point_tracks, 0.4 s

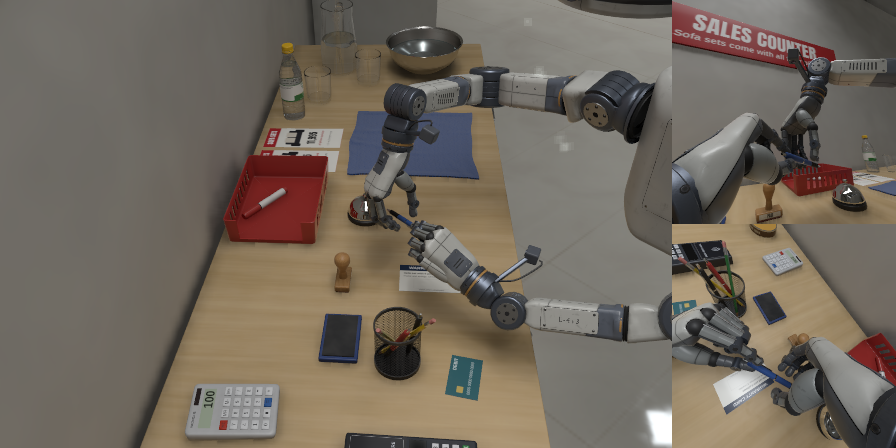R 130 -13 1206, 44 73 53, -82 57 -10, 27, tips 16 27 124, 21 69 125, 4 69 125, -13 67 122, -27 70 109. L 152 13 1161, -47 -30 83, 57 61 55, 0, tips 15 -36 124, 16 -56 126, 6 -44 65, -10 -42 58, -22 -41 53. Camera 888, -5 -78 -63
0: (377.3, 168.1, 1.143)
1: (412.3, 209.5, 1.209)
2: (392.7, 223.2, 1.204)
3: (0.016, 0.027, 0.124)
4: (0.021, 0.069, 0.125)
5: (0.004, 0.069, 0.125)
6: (-0.013, 0.067, 0.122)
7: (-0.027, 0.070, 0.109)
10: (458.4, 251.9, 1.061)
11: (420.0, 233.3, 1.166)
12: (414.6, 226.8, 1.155)
13: (0.015, -0.036, 0.124)
14: (0.016, -0.056, 0.126)
15: (0.006, -0.044, 0.065)
16: (-0.010, -0.042, 0.058)
17: (-0.022, -0.041, 0.053)

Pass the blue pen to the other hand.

0: (376.3, 168.8, 1.145)
1: (410.5, 210.7, 1.211)
2: (392.8, 223.8, 1.204)
3: (0.015, 0.028, 0.125)
4: (0.021, 0.067, 0.125)
5: (0.004, 0.067, 0.125)
7: (-0.027, 0.069, 0.109)
10: (458.4, 251.9, 1.061)
11: (420.0, 233.2, 1.166)
12: (414.6, 226.7, 1.155)
13: (0.017, -0.042, 0.122)
14: (0.017, -0.050, 0.123)
17: (-0.021, -0.041, 0.052)
